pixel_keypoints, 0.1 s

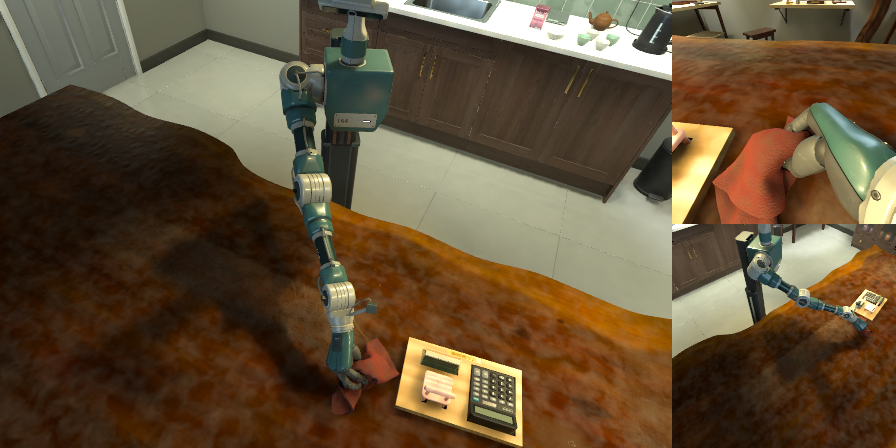R 65 400 1091, 48 78 39, -44 60 -67, 4, tips 0 34 123, 25 48 125, 7 59 128, -10 43 56, -22 42 51. Base. Camera 1840, 7 -70 -71

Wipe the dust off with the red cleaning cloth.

R502684501525726500523734505t520549473i491479488m497470482r500499501l501499501
